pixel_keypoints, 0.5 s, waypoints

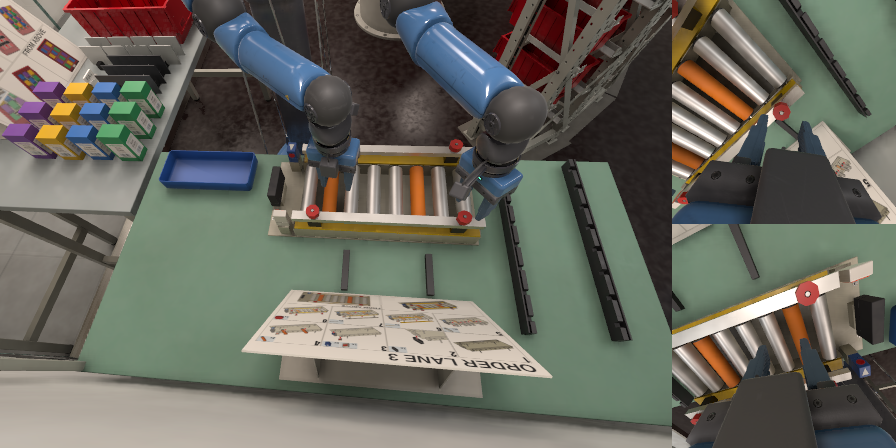R 2 -96 683, 6 43 90, -97 -19 16, 45. L 277 -41 619, 13 49 86, 51 71 -48, 45. Base. Camera 730, -6 -43 -90

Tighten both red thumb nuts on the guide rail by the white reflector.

R493384489512433499483441482 L659410478652478494622455480 B500500500
